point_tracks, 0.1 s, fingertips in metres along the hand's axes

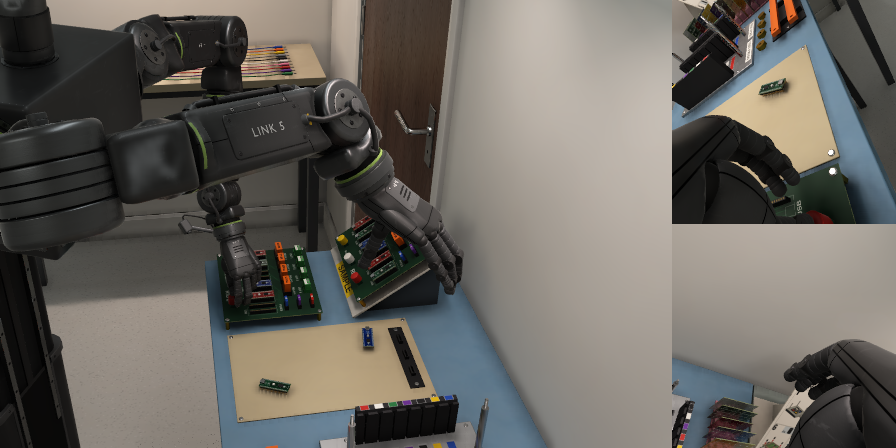R 81 50 893, -3 84 54, 97 16 -19, 81, tips 13 -10 103, 18 89 104, 3 90 105, -11 90 102, -24 88 86. L -196 141 1562, -4 84 54, -50 -48 72, 22, tips 14 -23 104, 20 -57 106, 5 -58 106, -8 -34 56, -18 -33 50. Base. Camera 1020, 3 -84 -54
0: (416.2, 174.1, 0.828)
1: (363.1, 260.0, 0.902)
2: (451.1, 274.9, 0.883)
3 thumb: (0.013, -0.010, 0.103)
4 index: (0.018, 0.089, 0.104)
5 middle: (0.003, 0.090, 0.105)
6 ring: (-0.011, 0.090, 0.102)
7 little: (-0.024, 0.088, 0.086)
10: (233.8, 244.5, 1.497)
11: (231.5, 288.8, 1.577)
12: (240.3, 300.5, 1.547)
13 thumb: (0.014, -0.023, 0.104)
14 index: (0.020, -0.057, 0.106)
15 middle: (0.005, -0.058, 0.106)
16 ring: (-0.008, -0.034, 0.056)
17 little: (-0.018, -0.033, 0.050)
base: (0.000, 0.000, 0.000)

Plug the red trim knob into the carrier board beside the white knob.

0: (415.9, 173.6, 0.828)
1: (363.1, 259.4, 0.902)
2: (451.0, 274.3, 0.884)
10: (230.7, 240.7, 1.503)
11: (228.5, 284.9, 1.584)
12: (238.0, 297.3, 1.551)
13 thumb: (0.012, -0.019, 0.105)
16 ring: (-0.008, -0.034, 0.055)
